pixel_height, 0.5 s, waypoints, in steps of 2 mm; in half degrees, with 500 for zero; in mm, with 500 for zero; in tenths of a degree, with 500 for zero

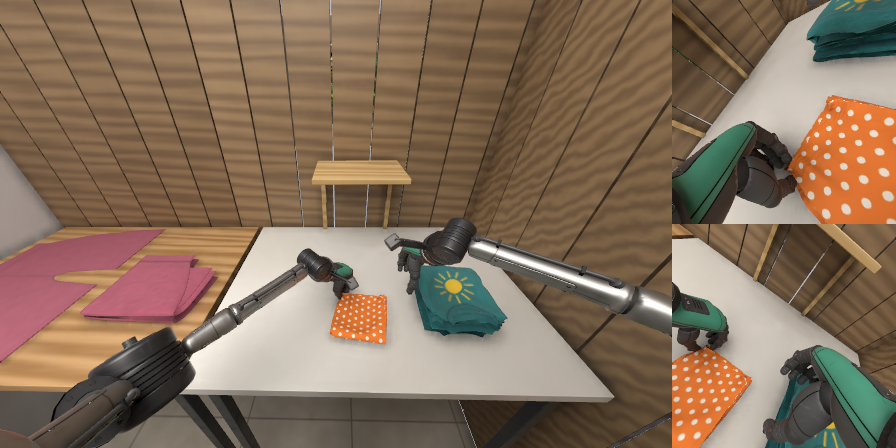R 178 425 426, -8 100 0, 2 0 100, 63, tips 15 8 124, 21 86 125, 4 86 125, -13 86 122, -28 89 109. L 14 554 494, 1 100 2, -56 2 -83, 16, tips 15 -33 124, 21 -64 125, 4 -64 125, -13 -64 121, -28 -66 109. Base. Camera 1369, -1 52 85, 100 1 0

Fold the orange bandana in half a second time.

R405277472500500500499t500500500i500500500m500500500r500500500l500499500 L341292408500500500508t499508501i500500500m500500500r500500500l500499500 B500500500
